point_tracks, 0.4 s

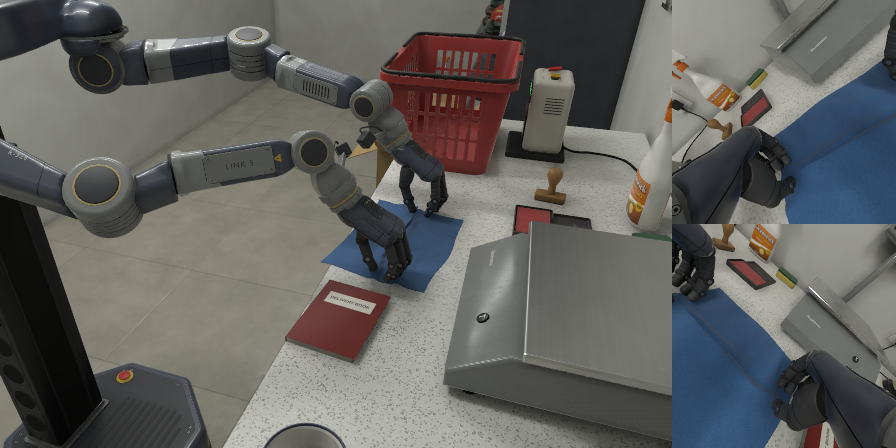R 76 72 906, 2 85 52, 97 12 -23, 16, tips 15 35 124, 21 67 125, 4 65 125, -12 63 122, -28 65 109. L 170 -32 1076, 2 86 52, -92 -19 35, 16, tips 15 -34 124, 21 -65 125, 4 -65 125, -12 -61 122, -28 -63 109. Camera 550, -1 -85 -52
0: (381.7, 203.7, 0.844)
1: (369.2, 263.4, 0.910)
2: (390.1, 266.3, 0.902)
3: (0.015, 0.035, 0.124)
4: (0.021, 0.067, 0.125)
5: (0.004, 0.065, 0.125)
6: (-0.012, 0.063, 0.122)
7: (-0.028, 0.065, 0.109)
10: (422.6, 152.9, 1.013)
11: (410.0, 205.8, 1.082)
12: (427.1, 209.0, 1.069)
13: (0.015, -0.034, 0.124)
14: (0.021, -0.065, 0.125)
15: (0.004, -0.065, 0.125)
16: (-0.012, -0.061, 0.122)
17: (-0.028, -0.063, 0.109)

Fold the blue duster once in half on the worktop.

0: (374.9, 192.6, 0.838)
1: (360.1, 253.2, 0.906)
2: (388.7, 256.7, 0.894)
3: (0.015, 0.025, 0.125)
4: (0.021, 0.070, 0.126)
5: (0.004, 0.069, 0.126)
6: (-0.012, 0.070, 0.122)
7: (-0.028, 0.072, 0.109)
10: (422.3, 144.2, 1.004)
11: (407.1, 197.7, 1.075)
12: (431.1, 201.8, 1.057)
13: (0.015, -0.025, 0.125)
14: (0.021, -0.070, 0.126)
15: (0.004, -0.070, 0.125)
16: (-0.013, -0.070, 0.122)
17: (-0.028, -0.071, 0.109)
